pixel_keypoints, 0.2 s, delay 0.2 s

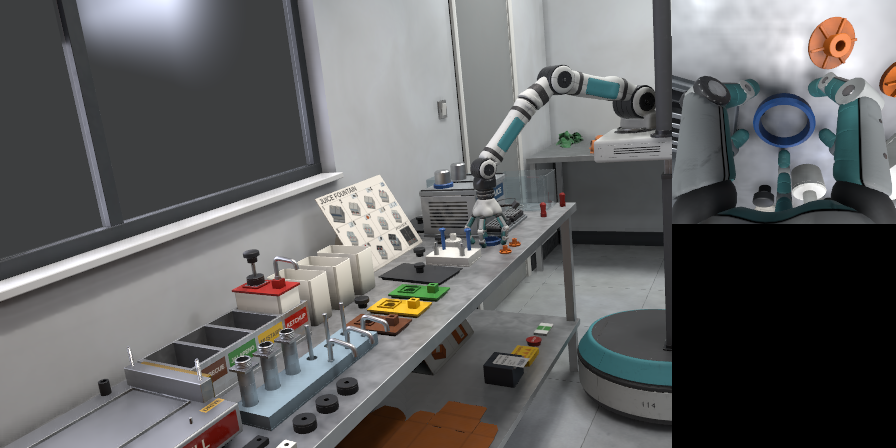R 542 54 2216, 14 97 21, -93 20 -31, 98, tips 0 -57 147, 54 -18 146, 34 46 147, -34 47 147, -54 -17 147. Base. Camera 616, -14 -97 -21

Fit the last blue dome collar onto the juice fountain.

R648472500663517499639526501t500510500i490503500m494492500r506491500l510503500 B500500500
